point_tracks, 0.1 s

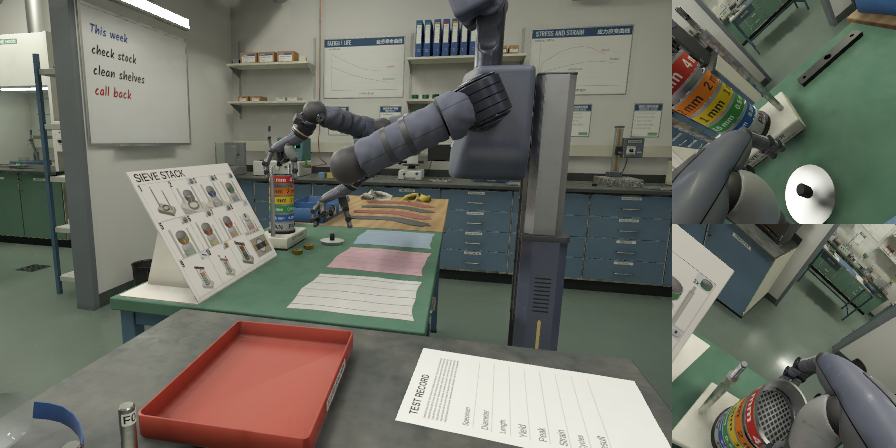R -172 -154 1449, -1 98 18, -97 -6 25, 70, tips 15 5 125, 24 89 126, 6 90 125, -10 43 56, -22 42 51. L -11 -1 1485, -1 98 18, 97 5 -25, 96, tips 15 9 124, 23 -103 125, 6 -103 125, -10 -40 66, -22 -39 59. Base. Camera 1150, 1 -98 -18
0: (280.1, 135.6, 1.427)
1: (293.9, 174.7, 1.437)
2: (267.2, 173.8, 1.460)
3: (0.015, 0.005, 0.125)
4: (0.024, 0.089, 0.126)
5: (0.006, 0.090, 0.125)
6: (-0.010, 0.043, 0.056)
7: (-0.022, 0.042, 0.051)
10: (332.0, 185.5, 1.464)
11: (349.2, 223.5, 1.471)
12: (314.6, 221.6, 1.500)
13: (0.015, 0.009, 0.124)
14: (0.023, -0.103, 0.125)
15: (0.006, -0.103, 0.125)
16: (-0.010, -0.040, 0.066)
17: (-0.022, -0.039, 0.059)
base: (0.000, 0.000, 0.000)

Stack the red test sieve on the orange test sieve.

0: (280.1, 136.3, 1.428)
1: (291.5, 175.4, 1.440)
2: (269.3, 174.6, 1.459)
3: (0.016, 0.035, 0.122)
4: (0.022, 0.074, 0.126)
5: (0.006, 0.075, 0.123)
6: (-0.010, 0.043, 0.055)
7: (-0.021, 0.041, 0.052)
10: (332.1, 185.5, 1.465)
11: (349.2, 223.5, 1.471)
12: (314.7, 221.6, 1.500)
13: (0.015, 0.010, 0.124)
14: (0.024, -0.104, 0.125)
16: (-0.010, -0.040, 0.065)
17: (-0.021, -0.039, 0.058)
